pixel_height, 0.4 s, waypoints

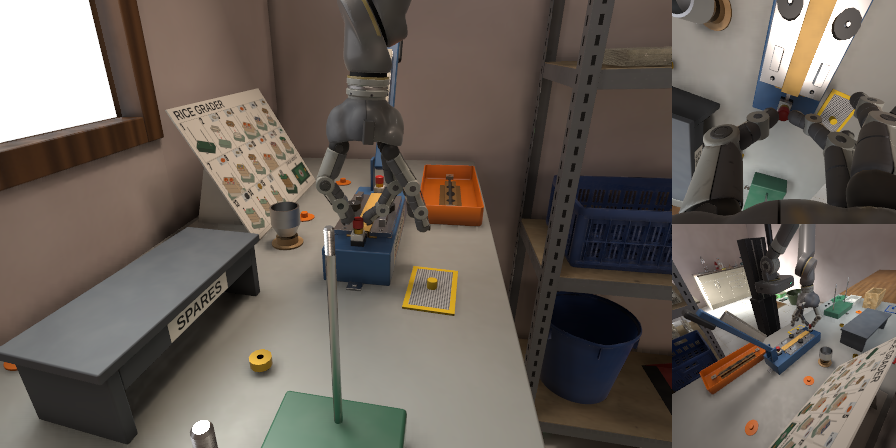R 28 239 612, -8 100 0, 100 8 2, 12, tips 0 -19 175, 30 94 176, 0 16 177, -30 97 176. Base. Camera 356, -2 39 92, 100 4 0

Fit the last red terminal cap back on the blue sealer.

R358210117500500492501t500499500i500501500m500502500r500500500 B500500500
